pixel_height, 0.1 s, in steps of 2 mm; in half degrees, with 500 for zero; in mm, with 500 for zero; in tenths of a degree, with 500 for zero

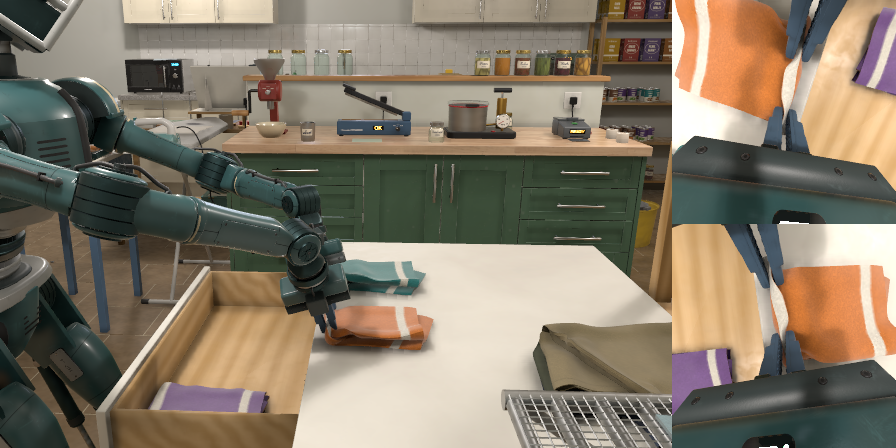R -15 484 1015, 22 88 41, 97 -26 3, 7. L -16 485 1102, 25 92 -31, -97 26 -1, 7. Base. Camera 1312, 0 28 96, 100 0 0

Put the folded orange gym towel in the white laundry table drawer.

R327321416499500502500 L327302416501500502497 B500500500
